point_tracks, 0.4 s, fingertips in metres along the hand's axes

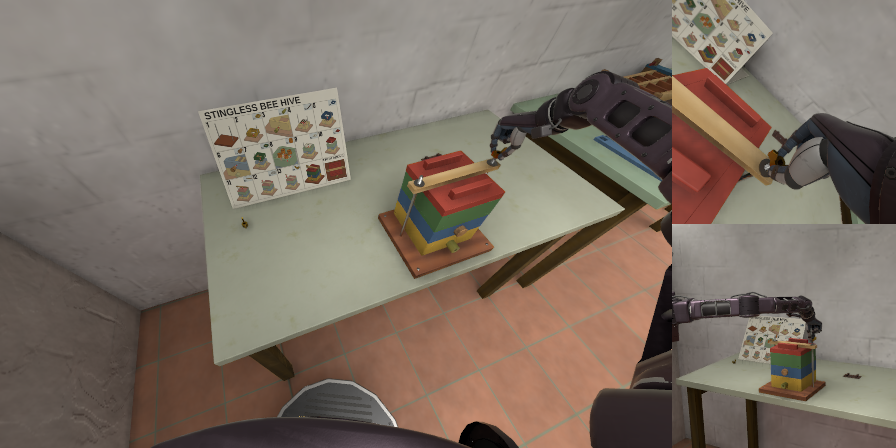R 379 -170 603, 2 57 82, -35 -77 54, 5, tips 13 26 105, 13 50 106, 6 37 57, -8 35 50, -18 34 46. Base. Camera 644, 0 -60 -80
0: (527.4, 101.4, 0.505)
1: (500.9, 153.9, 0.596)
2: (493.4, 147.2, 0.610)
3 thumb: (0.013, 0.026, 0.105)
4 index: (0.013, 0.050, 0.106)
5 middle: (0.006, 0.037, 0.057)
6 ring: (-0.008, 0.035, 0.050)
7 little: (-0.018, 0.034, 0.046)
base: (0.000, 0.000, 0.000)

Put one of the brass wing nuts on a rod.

0: (526.3, 102.1, 0.506)
1: (499.2, 153.6, 0.599)
2: (493.4, 148.4, 0.610)
3 thumb: (0.014, 0.032, 0.103)
4 index: (0.014, 0.045, 0.104)
5 middle: (0.006, 0.036, 0.056)
